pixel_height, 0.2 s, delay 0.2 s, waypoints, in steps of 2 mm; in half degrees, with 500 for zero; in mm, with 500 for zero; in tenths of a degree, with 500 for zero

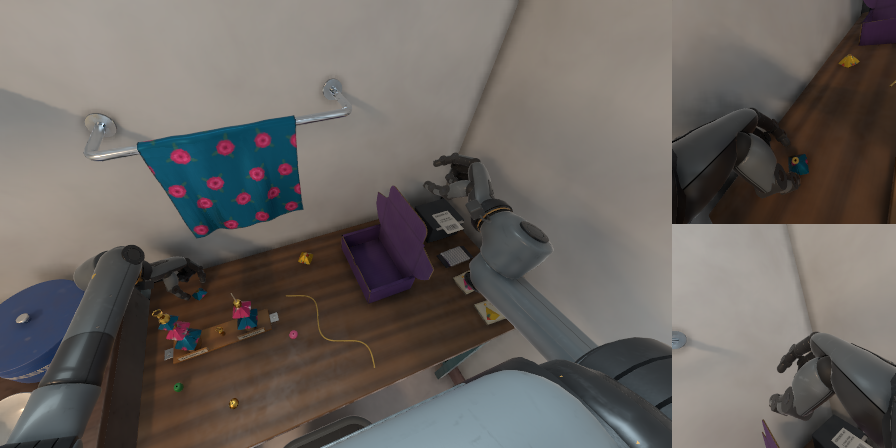R 214 360 457, -58 43 69, 54 -43 72, 19, tips 17 22 123, 26 71 125, 6 44 75, -13 41 67. L -402 680 367, 25 96 -14, -25 -8 -96, 25, tips 17 -18 124, 26 -75 125, 6 -44 75, -13 -40 66. Base. Camera 1493, 0 75 66, 100 0 0

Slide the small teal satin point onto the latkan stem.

R435174566500500500501t500500500i500500500m500500500r500500500 L195289399500500500501t500500500i500500500m500500500r500500500 B500500500
